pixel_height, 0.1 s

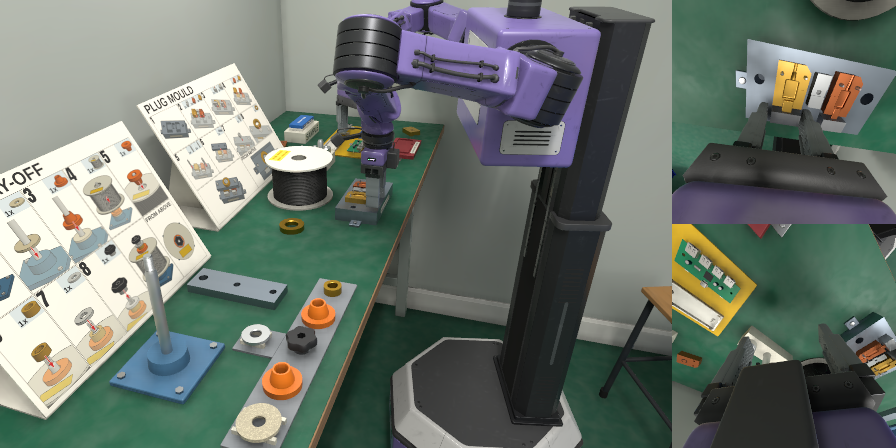R 47 449 1337, 0 100 0, 60 0 -80, 94. L 86 509 1065, 0 100 0, 30 0 95, 44. Base. Camera 553, 0 48 88, 100 1 0

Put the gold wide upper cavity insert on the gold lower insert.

R355131104500502500464 L375193051500500500500 B500500500
